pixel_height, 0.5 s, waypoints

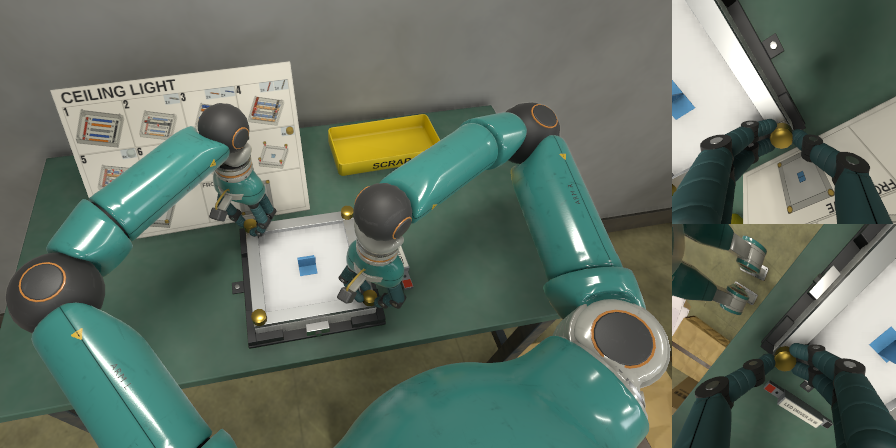R 67 664 333, 1 100 1, -82 0 57, 15, tips 0 -17 144, 12 14 146, -12 15 146. L -156 667 484, 0 100 1, -93 0 36, 15, tips 0 16 145, 12 -16 146, -12 -16 146. Base. Camera 738, 1 81 59, 100 -1 0

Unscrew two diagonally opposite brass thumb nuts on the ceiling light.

R369294074499399500485t500512495i500490496m500489496 L248223071499399499485t500486494i500510497m500511496 B500500500
